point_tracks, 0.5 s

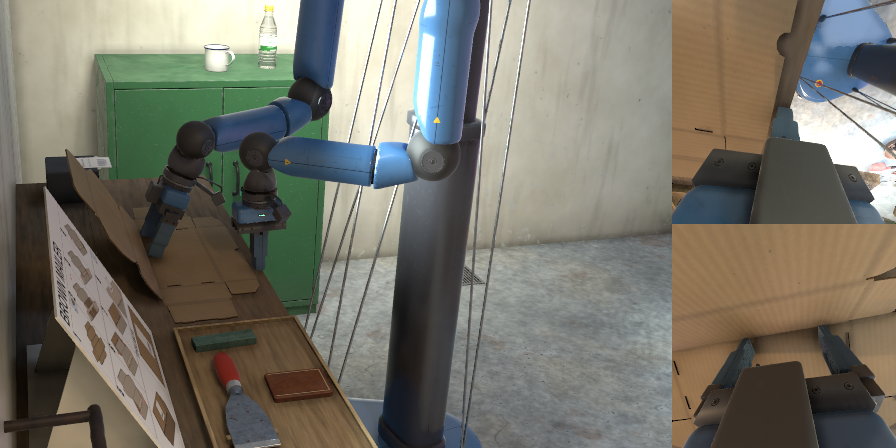R -368 33 1741, -43 88 21, -33 -36 87, 93. L -151 74 1692, -4 93 37, 92 -11 37, 0. Base. Camera 708, 6 -93 -37
0: (174.3, 186.1, 1.716)
1: (155.4, 250.6, 1.692)
2: (147.1, 229.0, 1.790)
10: (257.9, 203.3, 1.647)
11: (262.4, 260.5, 1.695)
12: (252.6, 261.7, 1.688)
base: (0.000, 0.000, 0.000)

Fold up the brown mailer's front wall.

0: (174.2, 193.7, 1.722)
1: (156.6, 258.5, 1.699)
2: (148.3, 236.3, 1.798)
10: (252.2, 206.1, 1.633)
11: (255.1, 261.5, 1.689)
12: (245.1, 262.8, 1.682)
base: (0.000, 0.000, -0.001)
